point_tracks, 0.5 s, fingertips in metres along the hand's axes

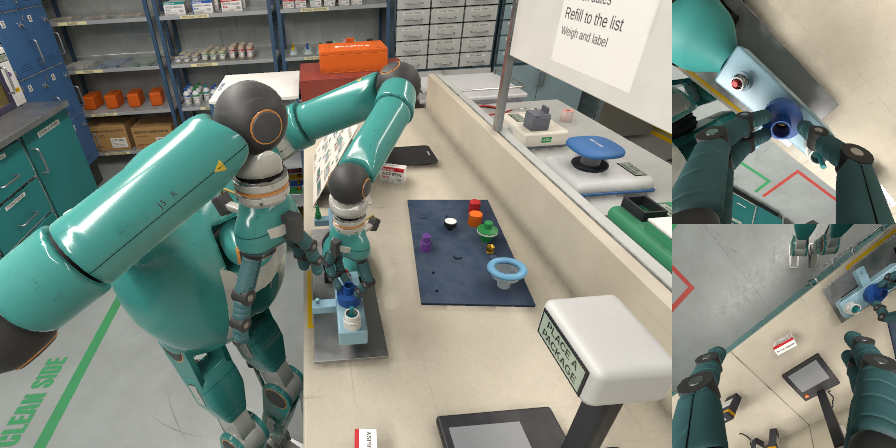R -74 92 545, 4 84 54, 51 -48 71, 126, tips 0 -75 146, 12 74 147, -12 74 147. L 28 125 848, 2 83 56, 69 39 -61, 28, tips 0 23 146, 12 -22 147, -12 -21 147. Base. Camera 694, -5 -84 -54
0: (265.5, 215.1, 0.480)
1: (239.8, 331.2, 0.493)
2: (309.1, 262.6, 0.596)
3 thumb: (0.000, -0.075, 0.146)
4 index: (0.012, 0.074, 0.147)
5 middle: (-0.012, 0.074, 0.147)
10: (348.5, 237.0, 0.781)
11: (357.4, 290.9, 0.834)
12: (340.5, 279.4, 0.863)
13 thumb: (0.000, 0.023, 0.146)
14 index: (0.012, -0.022, 0.147)
15 middle: (-0.012, -0.021, 0.147)
base: (0.000, 0.000, 0.000)

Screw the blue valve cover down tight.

0: (265.4, 215.1, 0.479)
1: (239.8, 331.2, 0.493)
2: (309.1, 262.6, 0.596)
10: (348.9, 234.6, 0.787)
11: (357.3, 282.3, 0.854)
12: (340.5, 285.4, 0.847)
13 thumb: (0.000, 0.016, 0.146)
14 index: (0.012, -0.015, 0.147)
15 middle: (-0.012, -0.016, 0.147)
